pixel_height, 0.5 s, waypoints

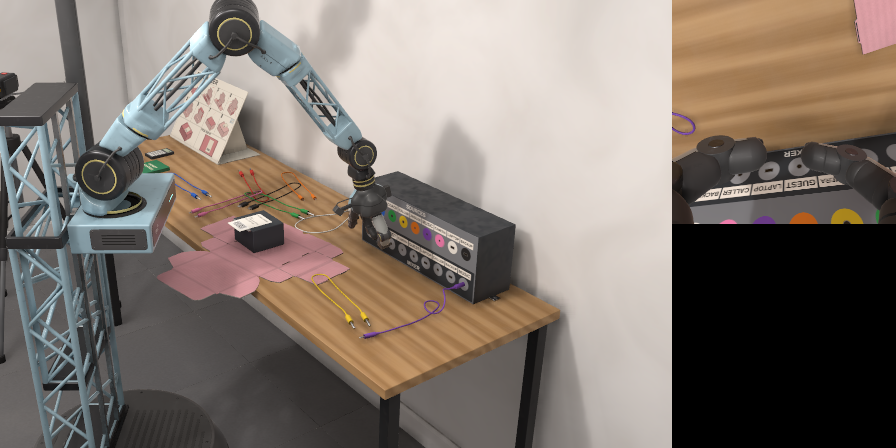R 117 983 2009, 23 97 8, -34 1 94, 26, tips 0 -26 158, 30 123 159, 0 24 160, -30 125 157. Base. Camera 1112, 0 42 91, 100 0 0

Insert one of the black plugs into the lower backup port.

R331214139505571507501t500500500i500503497m500500500r500499500 B500500500
